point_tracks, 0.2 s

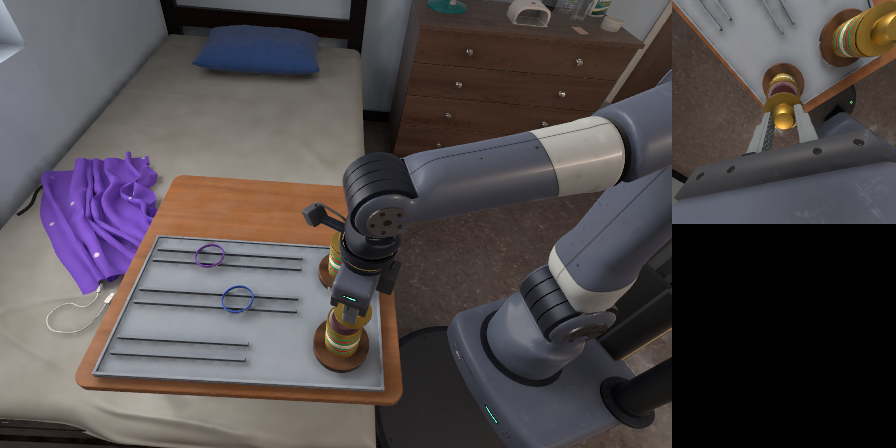R 28 119 543, -8 66 74, 35 -68 64, 31. Base. Camera 644, 7 -67 -74
0: (364.8, 254.9, 0.454)
1: (348.0, 317.8, 0.527)
2: (359.0, 289.8, 0.560)
base: (0.000, 0.000, 0.000)

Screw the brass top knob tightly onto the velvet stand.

0: (373.9, 257.0, 0.460)
1: (360.3, 318.1, 0.534)
2: (363.1, 292.1, 0.564)
